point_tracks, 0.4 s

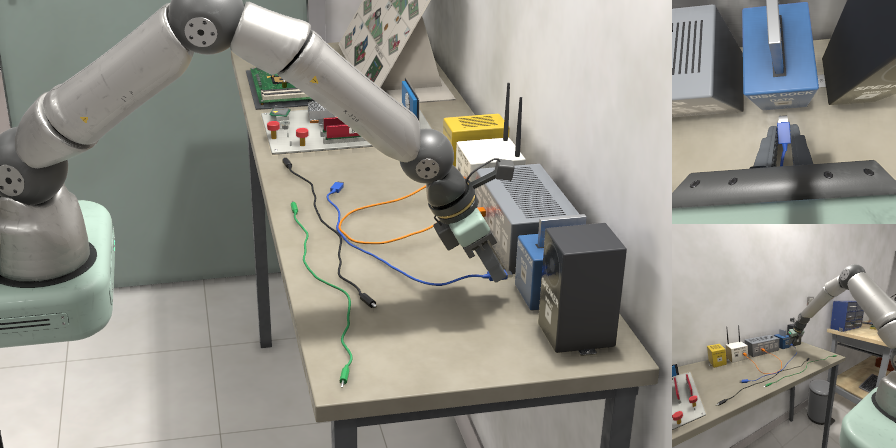R 239 67 1683, 50 73 47, 16 45 -88, 16. Base. Camera 893, -2 -89 -46
0: (458.1, 208.9, 1.627)
1: (490.4, 261.9, 1.699)
2: (497.2, 273.5, 1.667)
base: (0.000, 0.000, 0.000)

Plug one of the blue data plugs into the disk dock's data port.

0: (461.4, 209.6, 1.628)
1: (494.9, 265.2, 1.692)
2: (498.7, 271.7, 1.675)
